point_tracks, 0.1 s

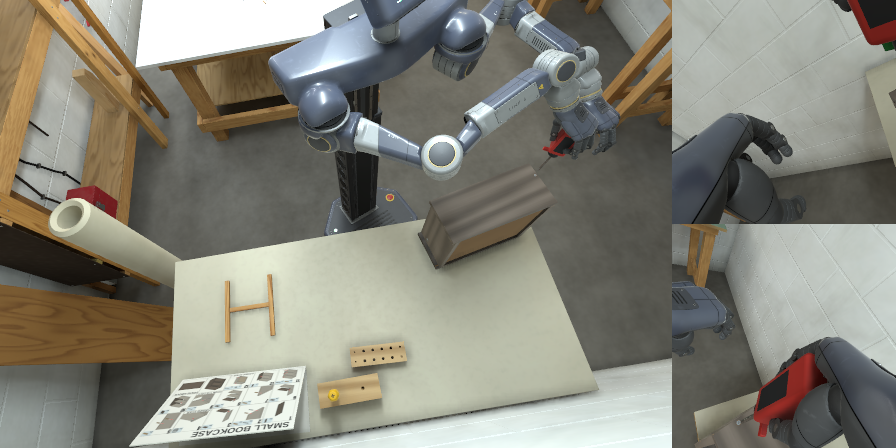R 602 -221 919, 13 34 93, 80 52 -30, 35, tips 9 23 123, 22 71 125, 5 75 126, -13 64 121, -28 87 110. L 748 -235 1033, 22 60 77, -48 -62 62, 44, tips 15 -17 124, 23 -76 125, 6 -76 125, -10 -41 66, -21 -39 60. Base. Camera 2031, -8 -40 -91
0: (588.5, 109.6, 0.807)
1: (553.2, 134.4, 0.927)
2: (574.1, 143.7, 0.910)
3: (0.009, 0.023, 0.123)
4: (0.022, 0.071, 0.125)
5: (0.005, 0.075, 0.126)
6: (-0.013, 0.064, 0.121)
7: (-0.028, 0.087, 0.110)
10: (602.2, 109.2, 0.940)
11: (577.6, 138.5, 1.053)
12: (597.6, 148.8, 1.013)
13: (0.015, -0.017, 0.124)
14: (0.023, -0.076, 0.125)
15: (0.006, -0.076, 0.125)
16: (-0.010, -0.041, 0.066)
17: (-0.021, -0.039, 0.060)
base: (0.000, 0.000, 0.000)

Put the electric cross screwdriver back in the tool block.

0: (585.9, 116.4, 0.791)
1: (553.1, 142.0, 0.908)
2: (568.5, 149.0, 0.896)
3: (0.020, 0.073, 0.097)
4: (0.020, 0.042, 0.115)
5: (0.005, 0.056, 0.120)
6: (-0.012, 0.061, 0.120)
7: (-0.027, 0.087, 0.110)
10: (601.9, 108.9, 0.941)
11: (577.4, 138.4, 1.053)
12: (597.3, 148.6, 1.013)
15: (0.006, -0.076, 0.126)
16: (-0.010, -0.040, 0.066)
